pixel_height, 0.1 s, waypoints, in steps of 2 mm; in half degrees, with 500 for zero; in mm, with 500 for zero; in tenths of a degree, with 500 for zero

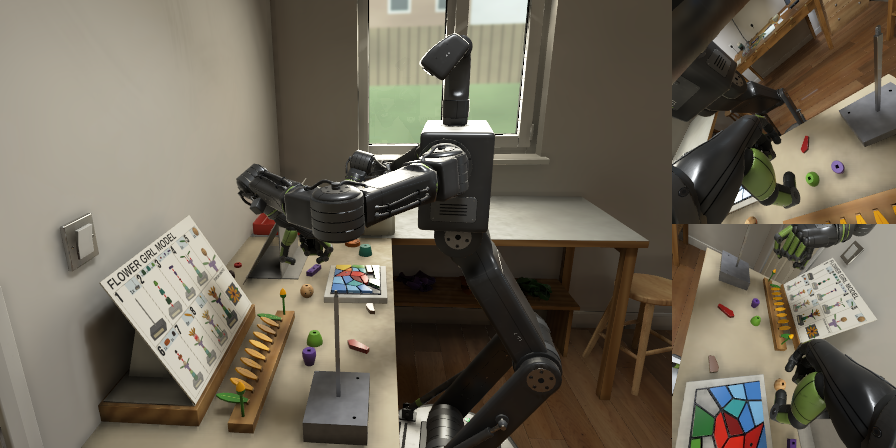R 16 467 1330, -1 100 0, -65 0 -76, 17, tips 17 25 107, 17 70 107, 6 44 75, -10 40 66, -21 39 60. L -79 430 1012, 0 100 0, -100 0 -1, 29, tips 17 -16 107, 16 -77 108, 7 -43 74, -10 -40 66, -21 -39 60. Base. Camera 1438, -1 31 95, 100 2 0

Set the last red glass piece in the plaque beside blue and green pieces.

R346255467500503500501t500499500i500500501m500500500r500500499l500500499 L295277504499499500501t500500500i500500500m500499498r500500500l500500500 B500500500
